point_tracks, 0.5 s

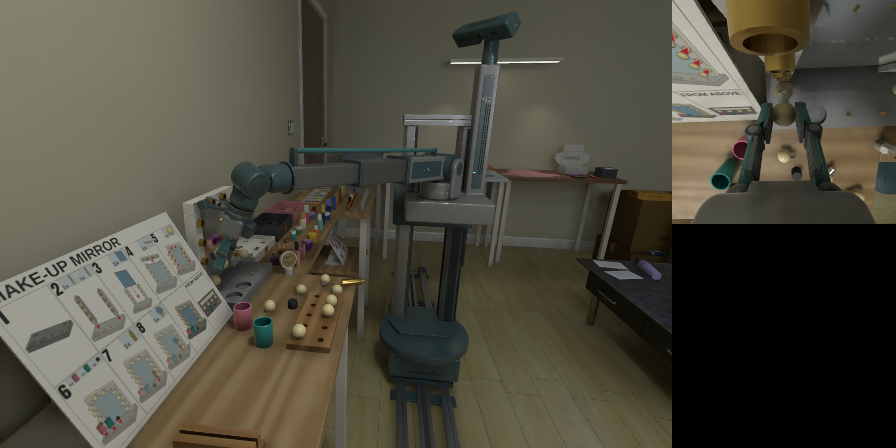R -289 93 914, -39 86 32, 15 -29 95, 27. Base. Camera 492, 1 -96 -29
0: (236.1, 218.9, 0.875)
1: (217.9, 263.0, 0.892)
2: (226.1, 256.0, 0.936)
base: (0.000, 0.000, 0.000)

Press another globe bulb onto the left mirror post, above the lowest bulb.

0: (233.7, 218.8, 0.874)
1: (218.6, 261.0, 0.904)
2: (222.2, 258.0, 0.923)
